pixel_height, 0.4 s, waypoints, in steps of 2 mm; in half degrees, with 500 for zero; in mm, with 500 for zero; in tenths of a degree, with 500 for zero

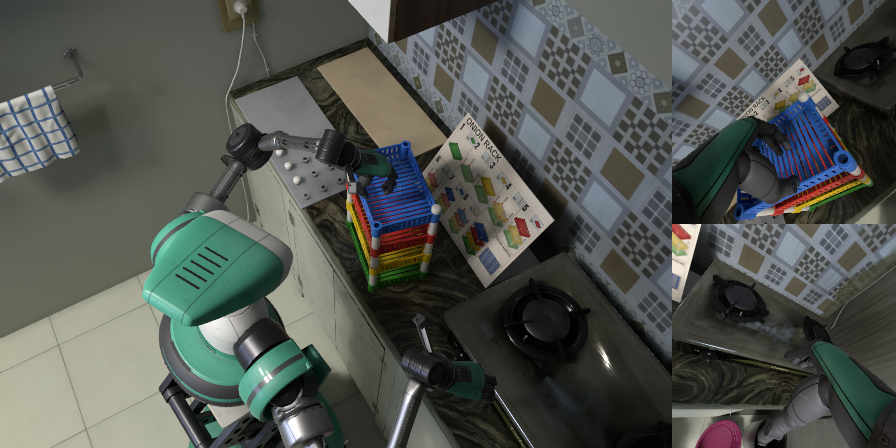R 248 1296 421, 0 100 1, 99 0 10, 96, tips 15 -12 123, 21 106 124, 4 106 125, -13 107 122, -28 104 102. L 81 1204 874, 1 100 2, -95 2 -32, 36, tips 15 -21 124, 24 -72 125, 6 -72 125, -10 -40 66, -21 -39 60. Base. Camera 2438, -1 84 54, 100 1 0

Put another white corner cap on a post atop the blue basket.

R458384571500500500500 L340184603499482500501t500501500i500500500m500500500r500500500l501500501 B500500500
